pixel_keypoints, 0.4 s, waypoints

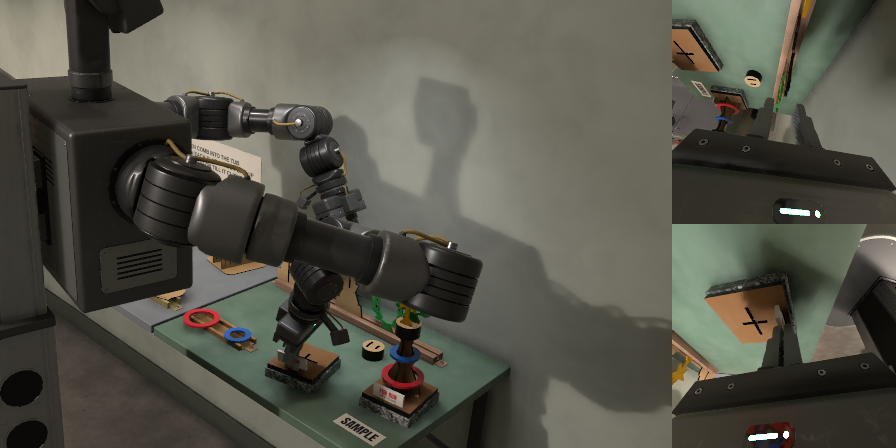R -84 246 1410, -24 76 61, -49 44 -75, 3. L 39 53 1616, 34 94 0, 67 -24 70, 28. Base. Camera 817, 6 -93 -37

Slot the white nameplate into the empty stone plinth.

R468632499456693497451702500 B500500500
